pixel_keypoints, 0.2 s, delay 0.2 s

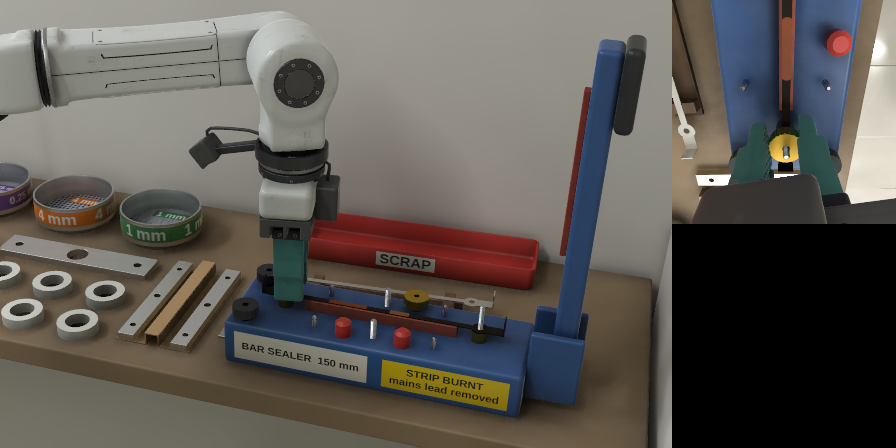R -46 57 1023, -3 88 47, -9 47 -88, 23. Camera 618, 3 -88 -48

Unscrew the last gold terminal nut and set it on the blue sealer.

R455419504444565499466590510
